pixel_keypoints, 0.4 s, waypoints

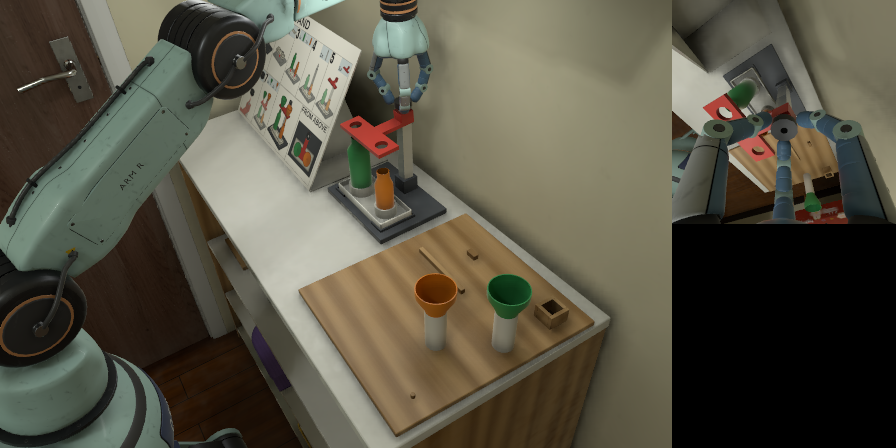R 118 -222 1020, 11 76 64, 87 24 -44, 33, tips 0 -24 146, 21 13 147, -22 12 146. Base. Camera 714, -11 -76 -65

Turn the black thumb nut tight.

R562214499551319483580305517t500499500i500500500m500500500
